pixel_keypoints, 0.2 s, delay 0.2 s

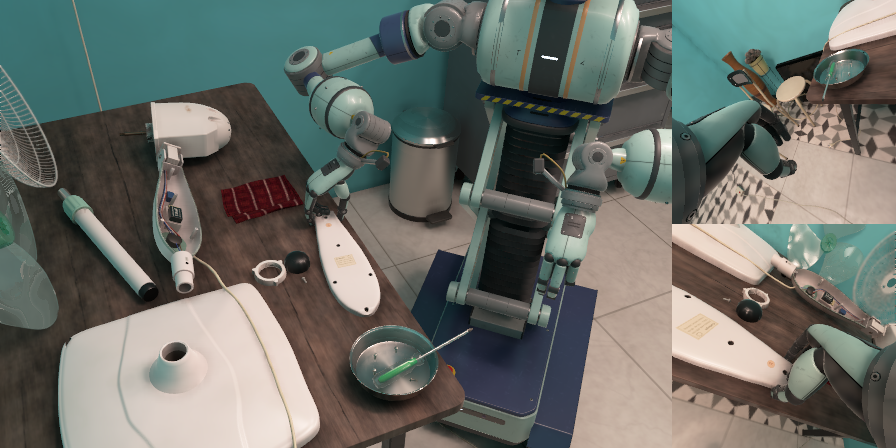R -18 -13 1526, 3 80 60, -96 18 -20, 28, tips 15 20 125, 14 80 126, 5 45 110, -11 44 113. L 370 98 1223, 0 76 64, 37 -60 71, 31, tips 15 -23 124, 24 -70 125, 7 -70 125, -10 -40 66. Camera 982, 0 -77 -64

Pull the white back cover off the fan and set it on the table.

R488423502498491501484495503t503520495i502485498m498507506r500499499 L725505500714568501709599498t500500500i500500500m500500500r500500500
